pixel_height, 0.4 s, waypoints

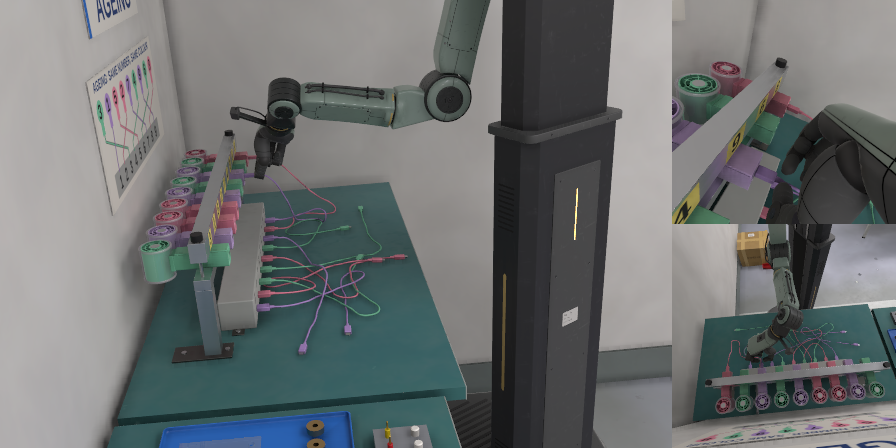R -222 541 1656, -29 96 2, -3 -4 100, 3, tips 22 40 129, 24 73 131, 8 53 85, -13 49 76. Base. Camera 713, -3 38 93, 100 7 0

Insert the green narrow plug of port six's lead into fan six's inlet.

R261170185500495500501t500500500i500500500m500499505r500499503 B500500500
